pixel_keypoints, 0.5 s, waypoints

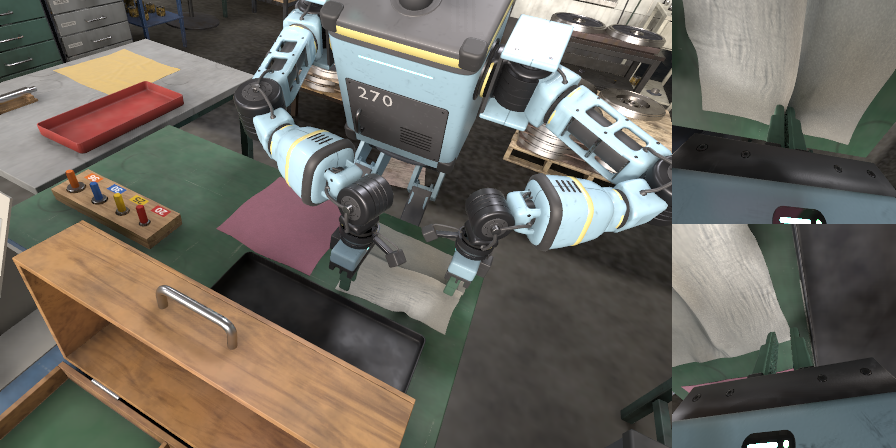R 25 111 769, -11 73 68, -48 56 -68, 18. L 242 134 809, -12 73 68, 46 -56 69, 2. Base. Camera 634, 11 -73 -68

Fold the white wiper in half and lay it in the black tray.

R540470571536522572524547557 L633537502614587504610601499 B500500500
